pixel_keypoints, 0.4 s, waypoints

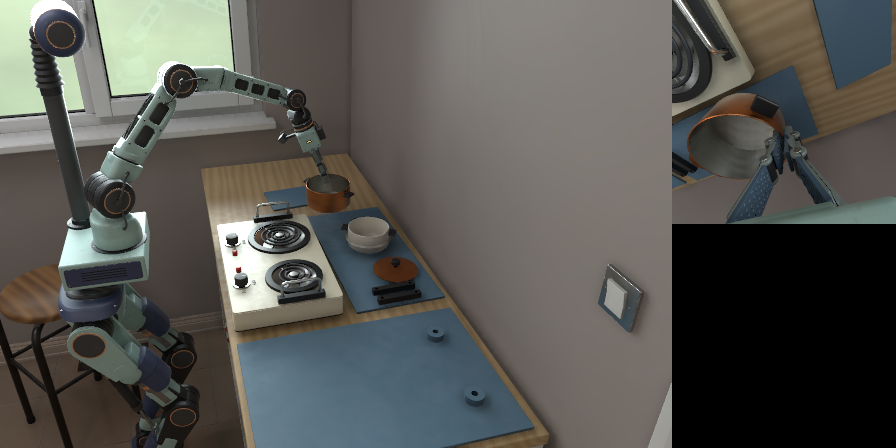R -34 -155 1957, 35 79 50, -11 -49 86, 4. Base. Camera 1009, 0 -87 -49

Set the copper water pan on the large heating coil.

R447380447460436442461433438
